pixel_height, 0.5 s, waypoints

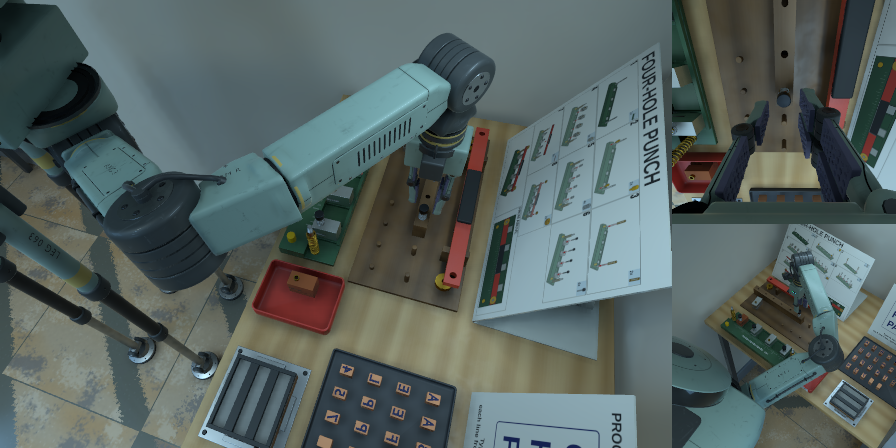R 114 571 401, -1 100 0, 95 1 -32, 31. Base. Camera 687, -6 85 52, 100 7 0

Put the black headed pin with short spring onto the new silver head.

R423209072500499500500 B500500500
